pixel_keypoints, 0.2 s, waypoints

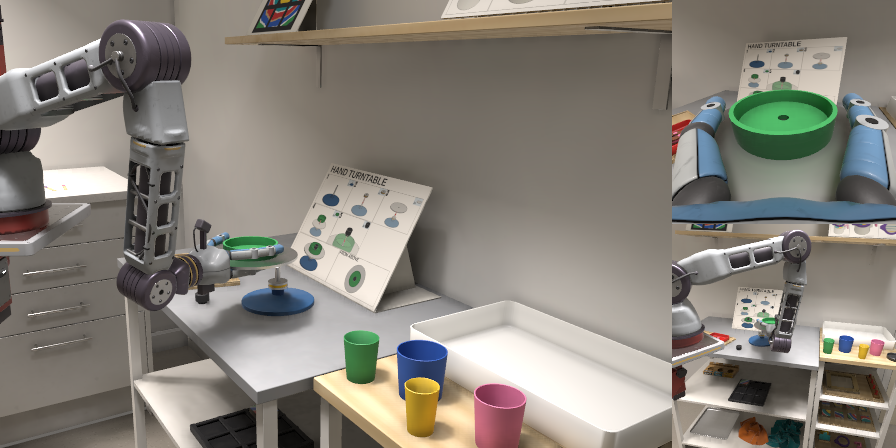R -174 56 1316, 60 -18 78, 80 15 -58, 126, tips 18 -74 147, 18 74 147, -18 29 153, -18 -31 153. Base. Camera 523, 1 -97 -24

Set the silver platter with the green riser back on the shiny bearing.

R383548540400520536451538538t500500500i500500500m500485497r500516497
